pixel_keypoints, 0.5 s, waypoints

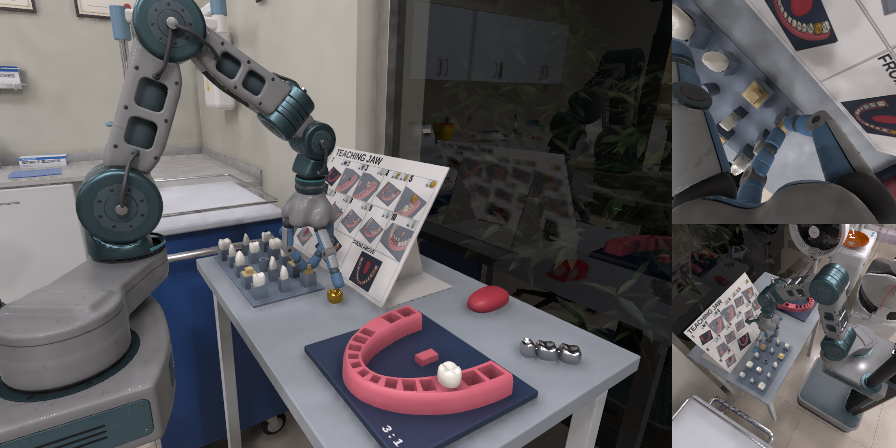R -60 79 853, -6 92 39, 51 36 -78, 160, tips 0 -126 136, 13 0 158, 0 126 136, -11 0 158. Base. Camera 383, 0 -96 -30

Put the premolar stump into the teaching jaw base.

R477442444462501457492557435t500500500i488500494m500500500r515500491 B500500500
